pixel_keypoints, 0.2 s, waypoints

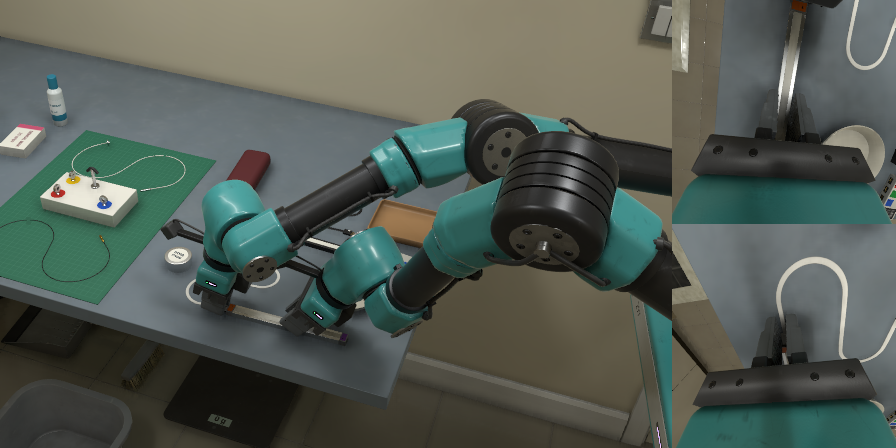R -192 123 1300, -24 72 65, 30 -58 76, 10. L -62 148 1266, -58 51 63, 30 -59 75, 17. Camera 1754, 4 -78 -63

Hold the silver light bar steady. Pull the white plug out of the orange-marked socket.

R390534501377618504382606498 L505587500461634495458646505
